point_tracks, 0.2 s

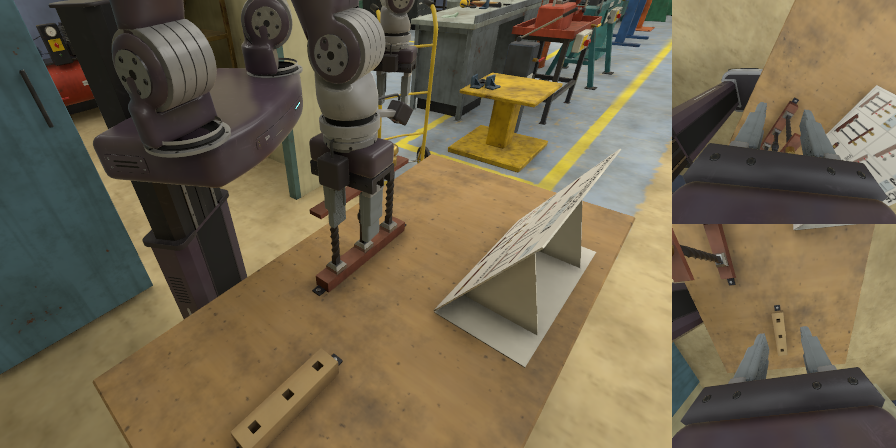R 24 -2 512, 6 80 60, 79 33 -52, 46. L 144 -314 935, 5 80 59, 92 20 -35, 48. Base. Camera 629, -5 -80 -60
0: (349.4, 140.5, 0.440)
1: (333.8, 213.8, 0.529)
2: (372.4, 229.5, 0.494)
10: (394.1, 47.5, 0.864)
11: (405.0, 100.1, 0.924)
12: (378.9, 97.8, 0.947)
base: (0.000, 0.000, 0.000)

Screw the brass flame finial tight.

done
